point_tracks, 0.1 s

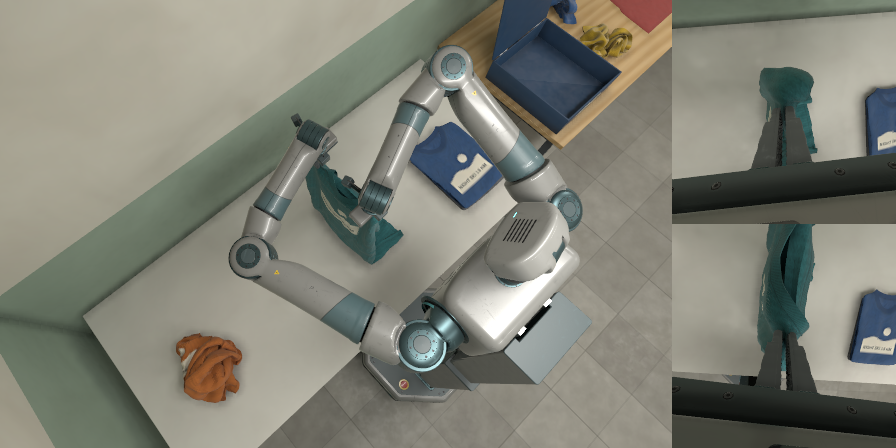R 97 -36 1264, 1 11 99, 73 -68 7, 7. L -56 -193 1323, 1 11 99, 73 -68 6, 6. Base. Camera 2425, -1 -35 -94
0: (370.3, 205.0, 1.145)
1: (364.1, 214.0, 1.263)
2: (370.5, 207.9, 1.265)
10: (314.9, 151.1, 1.203)
11: (320.2, 158.9, 1.323)
12: (314.2, 164.5, 1.322)
base: (0.000, 0.000, 0.000)

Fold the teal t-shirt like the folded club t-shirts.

0: (376.9, 200.1, 1.150)
1: (370.2, 209.5, 1.268)
2: (376.6, 203.5, 1.270)
10: (321.5, 146.8, 1.208)
11: (326.3, 154.8, 1.328)
12: (320.1, 160.5, 1.327)
base: (0.001, 0.015, -0.001)
